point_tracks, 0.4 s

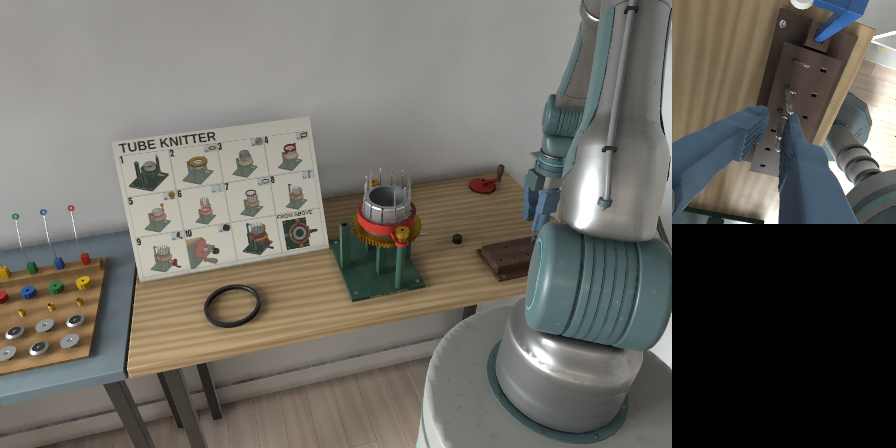R 435 0 1059, 3 81 58, 25 56 -79, 17. Base. Camera 727, -3 -80 -60
0: (550.1, 174.7, 0.989)
1: (532.4, 218.4, 1.074)
2: (542.3, 228.0, 1.044)
base: (0.000, 0.000, 0.000)

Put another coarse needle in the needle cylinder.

0: (549.0, 174.0, 0.990)
1: (531.5, 217.7, 1.075)
2: (541.3, 227.4, 1.045)
